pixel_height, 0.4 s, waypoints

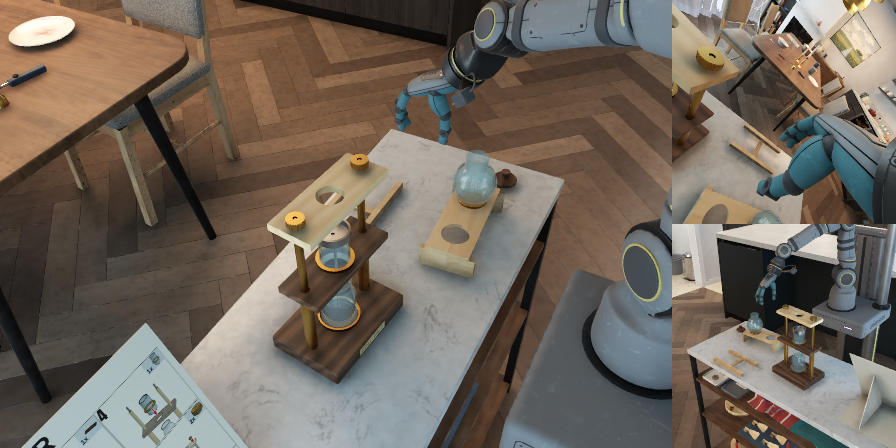R 102 566 798, -1 100 0, -77 0 63, 58, tips 12 4 105, 18 75 106, 3 75 106. Base. Camera 843, -4 69 73, 100 5 0

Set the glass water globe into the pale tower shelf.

R479143177500497499501t500500500i500500500m500500500 B500500500
